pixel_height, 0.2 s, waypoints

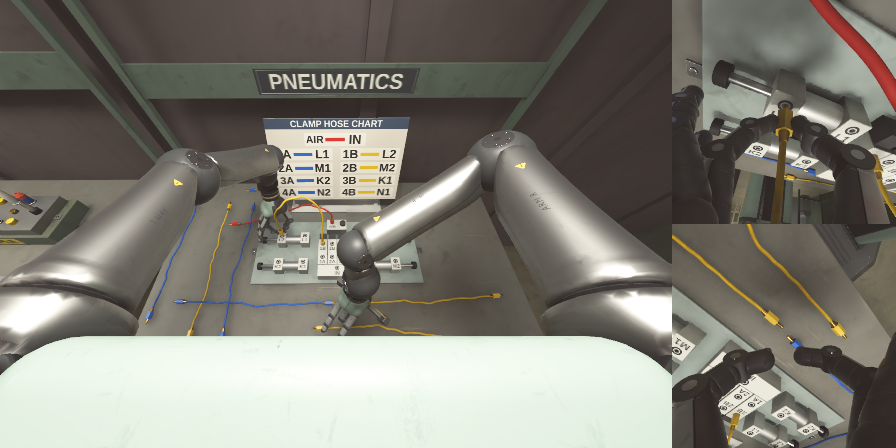R 51 674 152, 0 100 1, -63 1 -78, 15, tips 0 -17 129, 23 100 131, 0 16 131, -23 103 129. L -212 734 441, 6 94 -33, 94 6 34, 8, tips 0 14 144, 23 -78 145, 0 -11 146, -23 -78 145. Base. Head 0 57. Camera 819, 0 84 54, 100 0 0

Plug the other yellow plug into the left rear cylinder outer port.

R353304145500500501501t500500500i500503498m500500500r500500500 L280232070500500500492t500476488i500500500m500535478r500500500 B500500500
